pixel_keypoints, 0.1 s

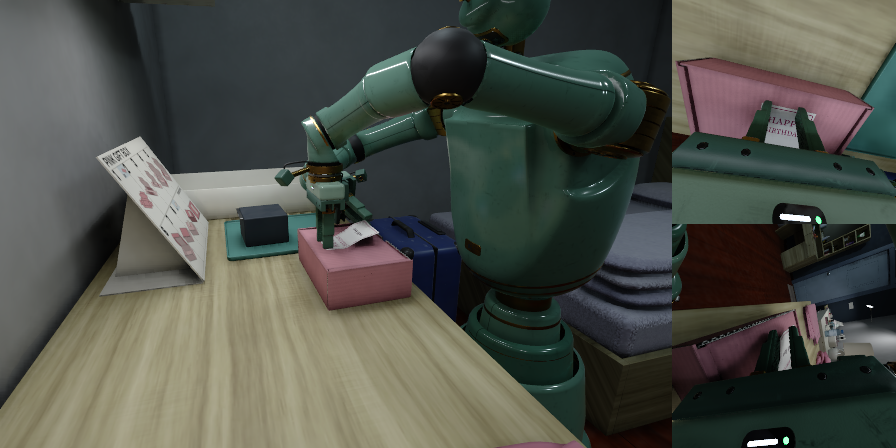R 62 -10 850, 53 54 -66, 6 -80 -60, 15. L -22 30 792, 0 95 30, -30 -29 91, 34. Base. Camera 355, -1 -95 -30

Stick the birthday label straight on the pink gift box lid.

R497451501527500500528480501 L488435500484517497491528504 B500500500
